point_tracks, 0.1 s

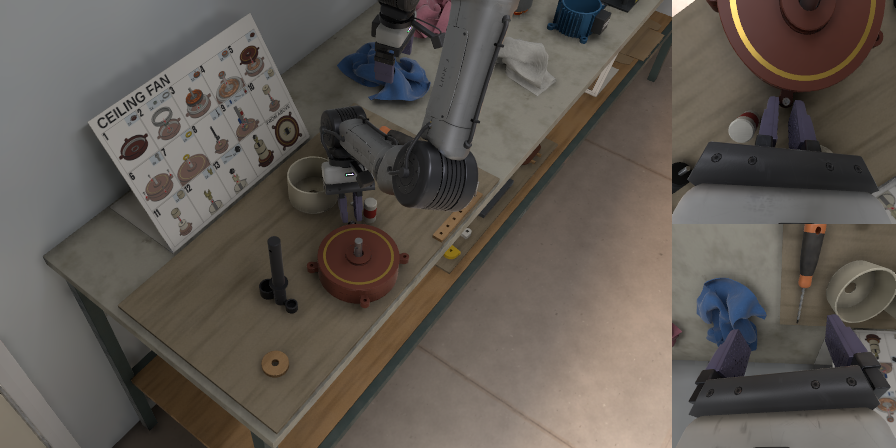R 121 -342 1465, 0 63 78, -42 71 -57, 94. L 29 -21 1372, 8 94 33, -99 12 -9, 16. Base. Camera 1105, 0 -63 -78
0: (396.5, 10.8, 1.371)
1: (402.5, 45.0, 1.497)
2: (382.4, 76.1, 1.432)
10: (345.4, 153.0, 1.333)
11: (340.9, 213.5, 1.371)
12: (359.0, 211.4, 1.374)
base: (0.000, 0.000, 0.000)

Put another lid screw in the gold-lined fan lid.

0: (396.5, 10.7, 1.371)
1: (402.6, 44.9, 1.497)
2: (382.4, 76.0, 1.432)
10: (348.8, 142.9, 1.315)
11: (344.0, 204.4, 1.353)
12: (362.3, 202.4, 1.356)
